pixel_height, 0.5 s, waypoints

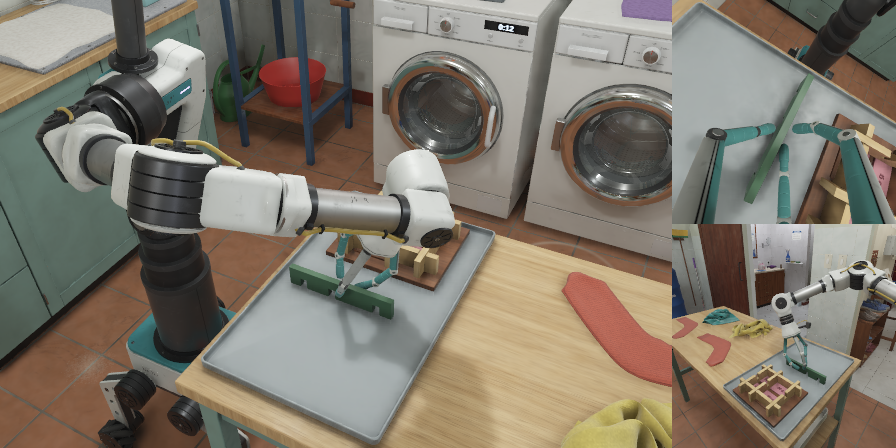R -13 814 848, -38 90 21, 49 0 87, 30, tips 0 -22 200, 18 11 199, -18 11 200. Base. Camera 857, -2 62 78, 100 4 0

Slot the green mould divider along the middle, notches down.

R345284040500500500483t500509499i493495500m508495499 B500500500
